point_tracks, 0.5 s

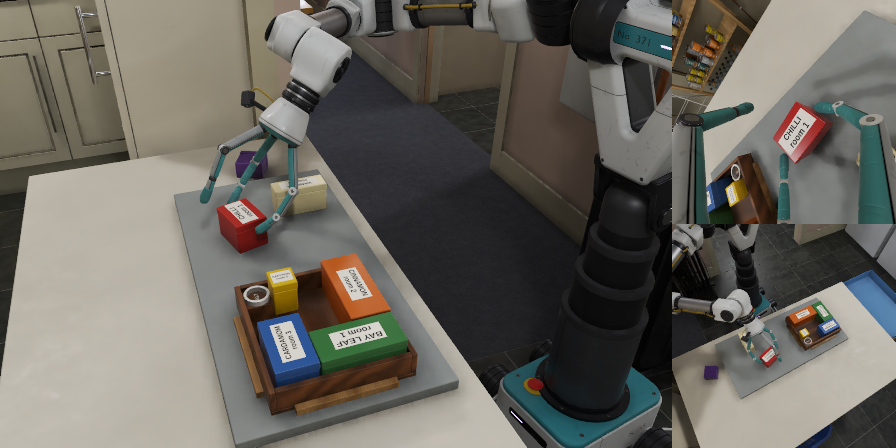R -174 -26 1052, -53 84 12, 63 30 72, 104, tips 0 -59 199, 51 29 200, -50 29 199. Base. Camera 645, -1 -83 -55
0: (268.9, 147.2, 1.038)
1: (203.7, 195.8, 1.007)
2: (258.6, 218.9, 1.096)
3: (0.000, -0.059, 0.199)
4: (0.051, 0.029, 0.200)
5: (-0.050, 0.029, 0.199)
base: (0.000, 0.000, 0.000)

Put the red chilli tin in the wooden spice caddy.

0: (268.1, 150.0, 1.039)
1: (205.7, 199.7, 1.013)
2: (255.2, 220.4, 1.093)
3: (0.000, -0.050, 0.199)
4: (0.044, 0.025, 0.200)
5: (-0.042, 0.024, 0.199)
